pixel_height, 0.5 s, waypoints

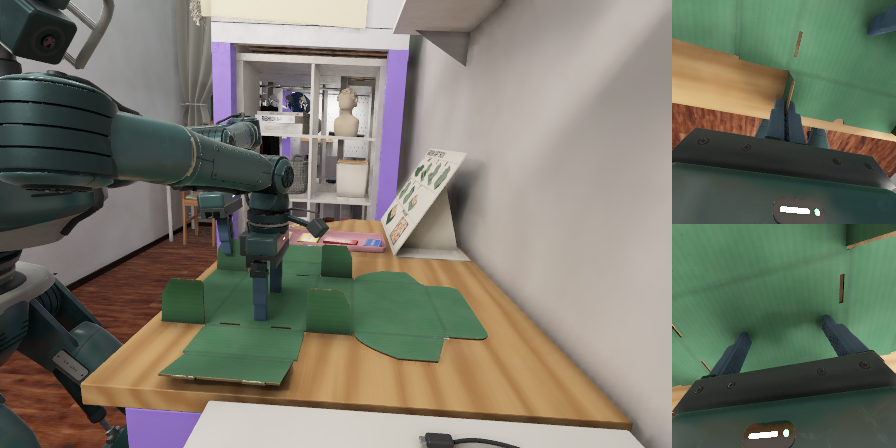R -101 270 582, 0 100 0, -5 0 -100, 99. L -213 232 735, 11 99 0, -6 1 -100, 3. Base. Camera 285, 1 23 97, 100 -5 0

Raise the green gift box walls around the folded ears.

R267306000501500501501 L250241068501500518502 B500500500
